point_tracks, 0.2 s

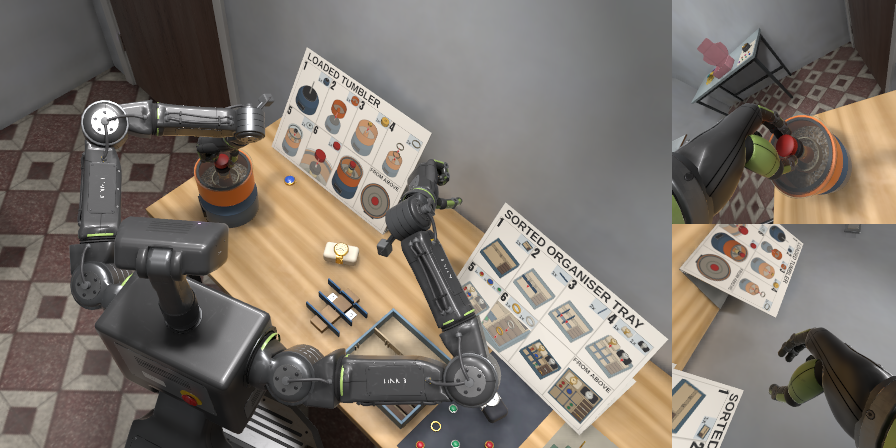R 229 -69 1472, 77 3 63, -40 -75 53, 46, tips 15 16 124, 24 77 125, 6 77 126, -10 40 66, -21 39 60. L -273 -155 1745, -2 56 83, 89 39 -25, 33, tips 15 -24 124, 24 -70 125, 6 -73 125, -10 -40 66, -22 -39 60. Base. Camera 1522, -1 -58 -82
0: (405.8, 184.8, 1.396)
1: (455.7, 200.6, 1.455)
2: (440.0, 177.3, 1.490)
3: (0.015, 0.016, 0.124)
4: (0.024, 0.077, 0.125)
5: (0.006, 0.077, 0.126)
6: (-0.010, 0.040, 0.066)
7: (-0.021, 0.039, 0.060)
10: (215.2, 125.1, 1.646)
11: (230.6, 162.7, 1.739)
12: (212.0, 154.6, 1.752)
13: (0.015, -0.024, 0.124)
14: (0.024, -0.070, 0.125)
15: (0.006, -0.073, 0.125)
16: (-0.010, -0.040, 0.066)
17: (-0.022, -0.039, 0.060)
base: (0.000, 0.000, 0.000)

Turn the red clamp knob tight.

0: (405.8, 184.8, 1.396)
1: (455.7, 200.5, 1.455)
2: (440.0, 177.3, 1.490)
3: (0.015, 0.016, 0.125)
4: (0.024, 0.078, 0.125)
10: (215.2, 125.3, 1.645)
11: (228.8, 164.0, 1.736)
12: (214.1, 153.5, 1.754)
13: (0.015, -0.027, 0.124)
14: (0.024, -0.071, 0.125)
15: (0.006, -0.074, 0.125)
16: (-0.010, -0.040, 0.065)
